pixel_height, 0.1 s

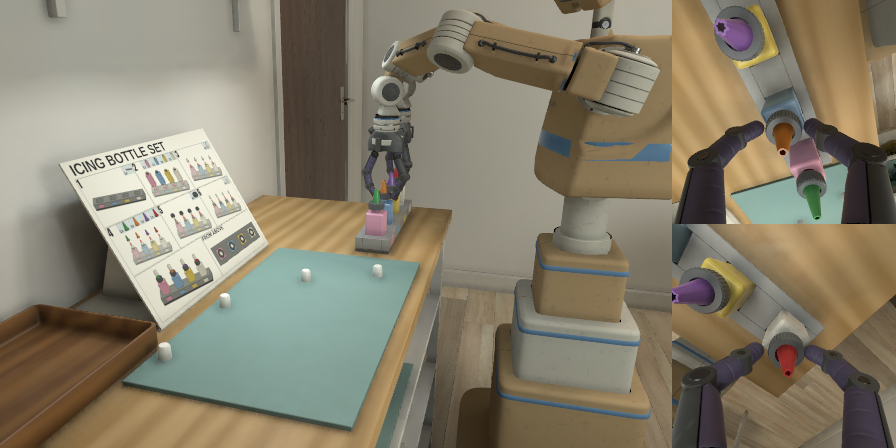R 164 316 1404, 0 100 0, -37 0 93, 39, tips 0 -28 146, 0 28 147. L 115 317 1238, 0 100 0, 81 0 -59, 39, tips 0 28 146, 0 -28 147. Base. Camera 425, 0 30 95, 100 0 0

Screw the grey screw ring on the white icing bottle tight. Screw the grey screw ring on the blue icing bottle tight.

R397176109500500500497t500503500i500497500 L384191108500501500497t500498500i500502500 B500500500
